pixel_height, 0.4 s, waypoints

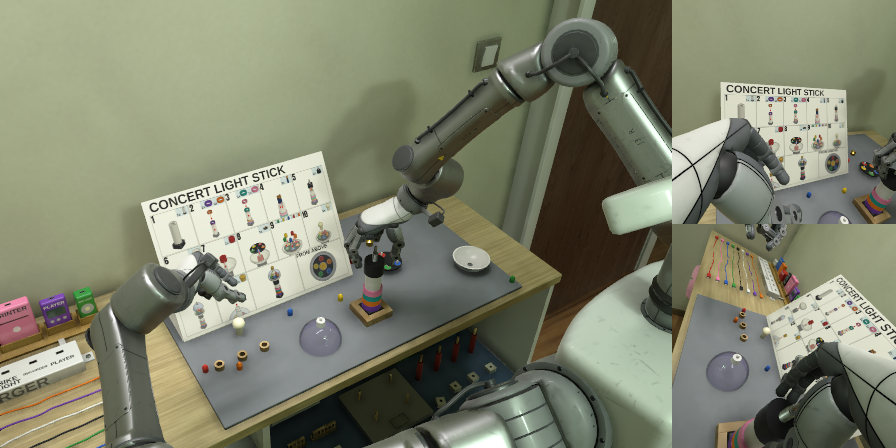R 102 827 1005, 0 100 0, -100 0 5, 50, tips 13 18 134, 25 83 135, 7 84 136, -11 44 71. L -157 740 815, 62 71 33, 46 0 -89, 13, tips 15 -30 134, 16 -71 135, 7 -47 80, -11 -43 71. Base. Camera 986, 2 59 81, 100 -3 0

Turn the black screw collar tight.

R374259158500501500487t501506500i500492500m500492500r500500499 L234287246500500500499t500500500i500501500m500500500r500500500 B500500500
